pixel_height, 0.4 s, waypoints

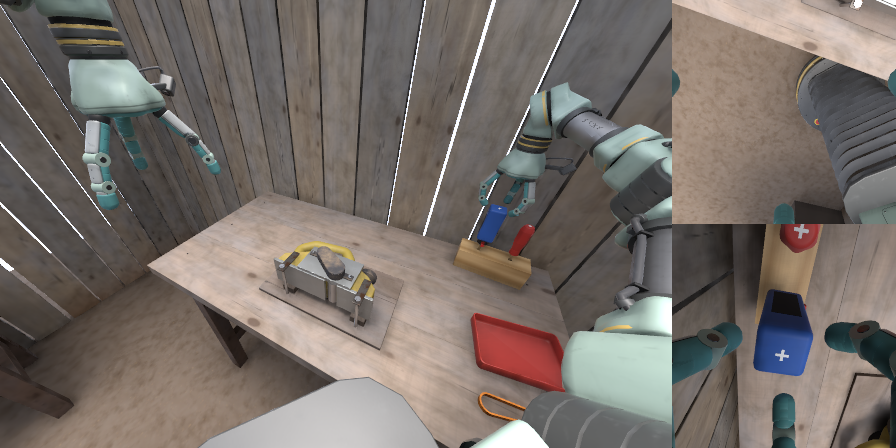R 457 320 530, 0 100 0, -79 0 -61, 64, tips 0 -40 146, 34 20 146, -34 20 146. L -286 148 337, 0 100 0, 93 0 36, 142, tips 0 82 147, 71 -41 147, -71 -41 147. Base. Head -21 36. Camera 561, 0 59 81, 100 0 0

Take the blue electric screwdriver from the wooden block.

R489226161500502500501t500500500i500501501m500501501 L157173413 B500500500
